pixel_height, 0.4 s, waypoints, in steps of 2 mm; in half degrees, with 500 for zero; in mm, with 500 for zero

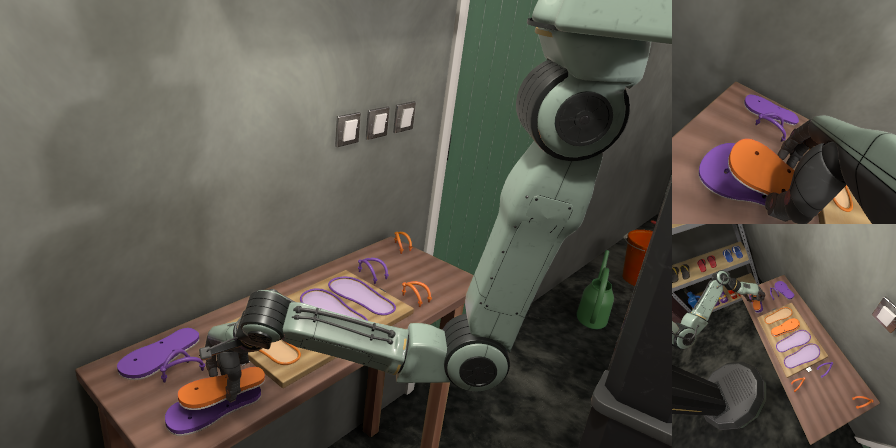R -178 759 860, -7 100 0, -49 -3 87, 50, tips 19 20 148, 30 91 149, 8 87 149, -13 49 72. Camera 1616, 2 43 90, 100 -5 0

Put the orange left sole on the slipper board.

R247362434500549499485t501509499i500495499m500496499r500502496
